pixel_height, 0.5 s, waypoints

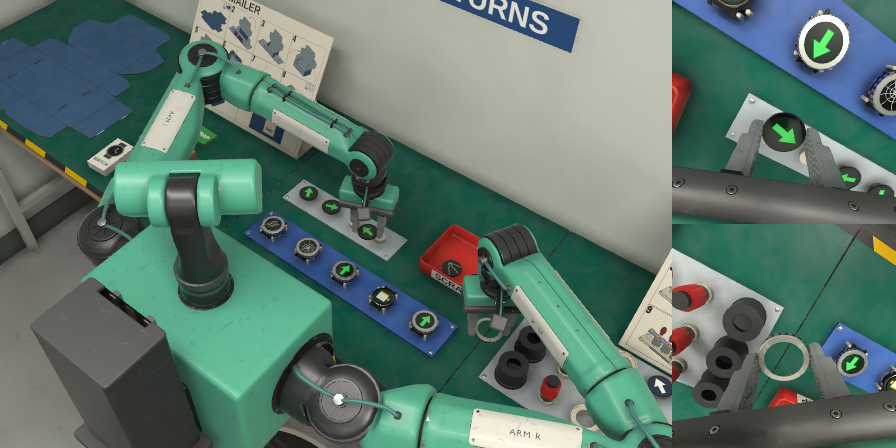R 249 1092 732, 0 100 0, -100 0 2, 49. L 46 1151 1019, 0 100 1, -95 -1 32, 42. Base. Camera 1226, -1 74 67, 100 2 0

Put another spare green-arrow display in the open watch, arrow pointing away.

R488326134500500500490 L389272080500624502496 B500501500
